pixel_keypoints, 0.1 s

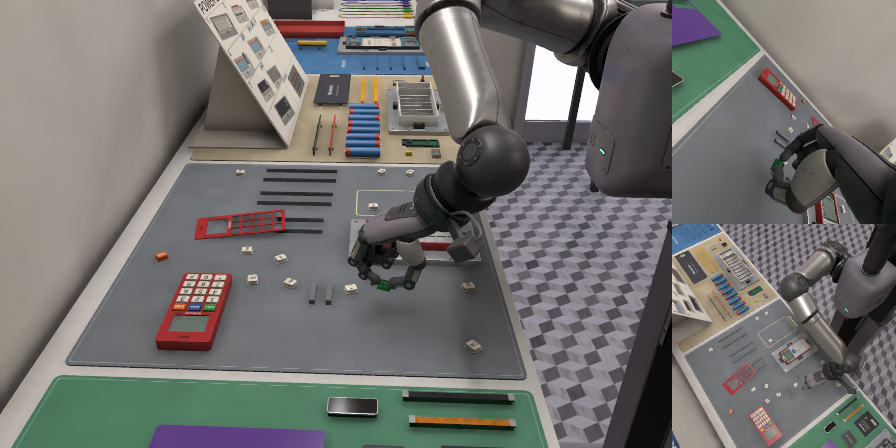R 55 71 732, -2 84 54, -92 -22 31, 3, tips 14 27 91, 15 49 92, 6 36 57, -8 35 51. Base. Camera 473, -1 -87 -50

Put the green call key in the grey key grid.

R562436545561566547550555551t501503498i500497499m500500500r500500500
